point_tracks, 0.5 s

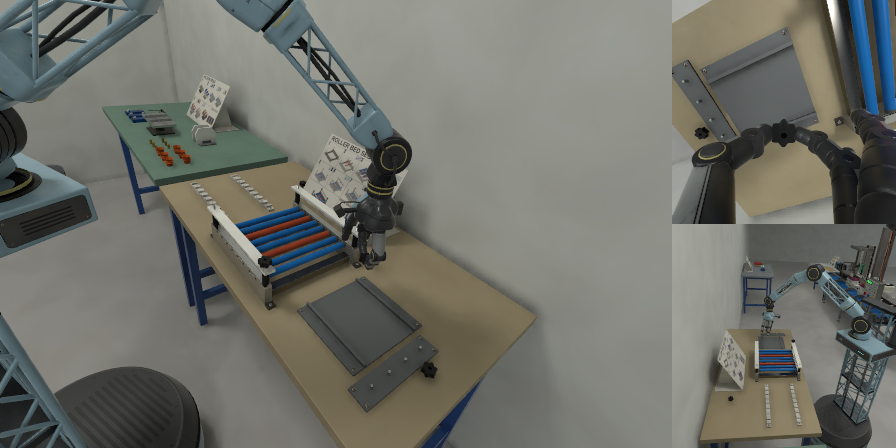R 78 80 818, -11 84 53, -24 -54 81, 24, tips 0 -25 175, 30 95 176, 0 22 177, -30 95 177. Base. Camera 1519, 10 -84 -53
0: (373.9, 213.9, 0.754)
1: (368.6, 259.9, 0.800)
2: (363.2, 249.1, 0.836)
3: (0.000, -0.025, 0.175)
4: (0.030, 0.095, 0.176)
5: (0.000, 0.022, 0.177)
6: (-0.030, 0.095, 0.177)
base: (0.000, 0.000, 0.000)

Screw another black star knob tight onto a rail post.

0: (368.8, 187.4, 0.837)
1: (366.4, 228.0, 0.895)
2: (357.5, 224.0, 0.907)
3: (0.000, -0.003, 0.166)
5: (0.000, -0.012, 0.161)
6: (-0.030, 0.094, 0.177)
